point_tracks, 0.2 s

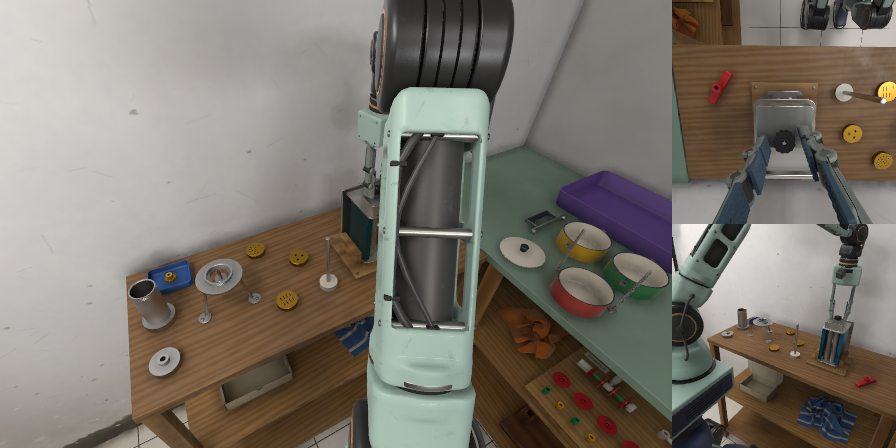R 96 -92 760, 0 74 67, -73 46 -51, 40. Base. Camera 668, 0 -75 -66
0: (381.2, 136.0, 0.680)
1: (384.6, 178.5, 0.775)
2: (367.4, 188.7, 0.745)
base: (0.000, 0.000, 0.000)

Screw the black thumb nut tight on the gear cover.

0: (381.3, 135.1, 0.678)
1: (385.2, 177.6, 0.775)
2: (367.0, 188.2, 0.743)
